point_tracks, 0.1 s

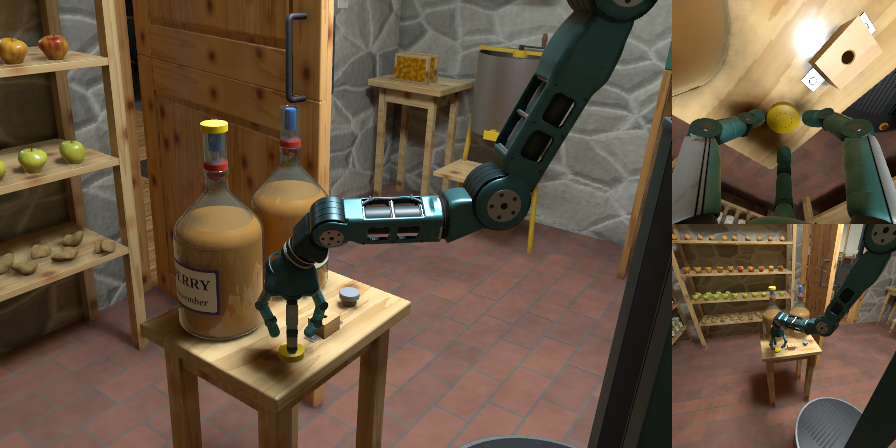R -78 197 1111, -3 92 38, 89 19 -40, 52, tips 0 -35 152, 29 17 152, -29 17 151. Base. Camera 656, 3 -92 -39
0: (291.1, 273.9, 1.065)
1: (273.9, 329.1, 1.125)
2: (308.9, 339.7, 1.097)
3: (0.000, -0.035, 0.152)
4: (0.029, 0.017, 0.152)
5: (-0.029, 0.017, 0.151)
base: (0.000, 0.000, 0.000)

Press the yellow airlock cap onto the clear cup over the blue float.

0: (291.1, 285.7, 1.073)
1: (276.0, 340.2, 1.133)
2: (306.2, 349.8, 1.108)
3: (0.000, -0.033, 0.151)
4: (0.027, 0.016, 0.151)
5: (-0.027, 0.015, 0.151)
